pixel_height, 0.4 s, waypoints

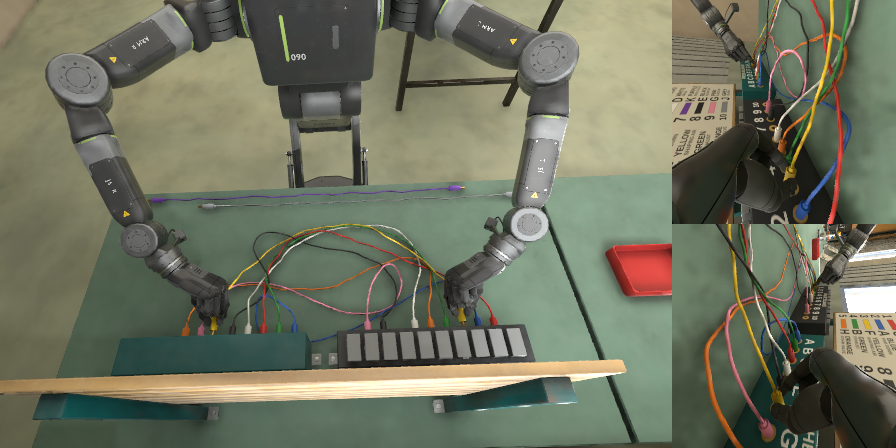R -286 737 190, 3 70 -72, 100 -1 3, 2, tips 15 35 125, 16 58 126, 6 45 63, -10 43 56, -22 42 51. L 248 737 205, 0 70 -72, 100 2 2, 1, tips 16 -36 124, 16 -59 125, 7 -45 63, -10 -43 56, -22 -42 50. Base. Camera 809, -3 87 50, 100 3 0

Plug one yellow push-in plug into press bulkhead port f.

R214320067500499500498t501512497i502489496m500500500r500500500l500500500 L460311066500501500499t501490497i501510496m500500500r499501501l500500500 B500500500
